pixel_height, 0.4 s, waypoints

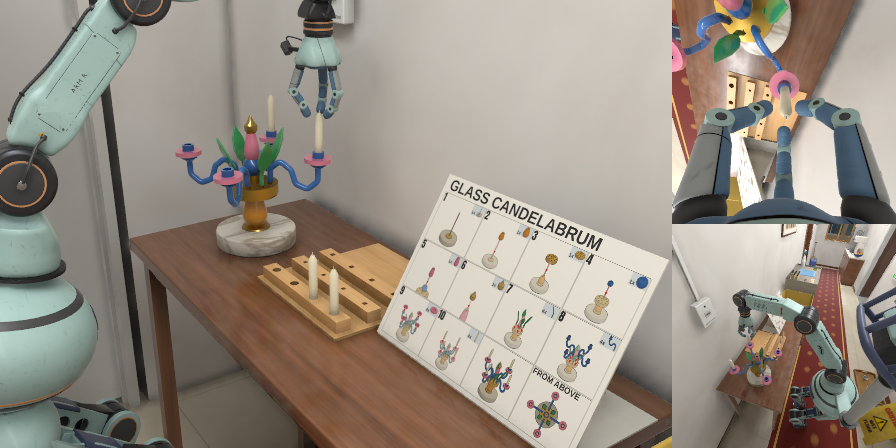R -40 360 1507, -2 100 0, 95 2 32, 31, tips 0 -23 147, 21 11 146, -21 12 147. Base. Camera 669, 0 38 93, 100 1 0

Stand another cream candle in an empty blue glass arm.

R316109319499516500501i500501500m500500500 B500500500
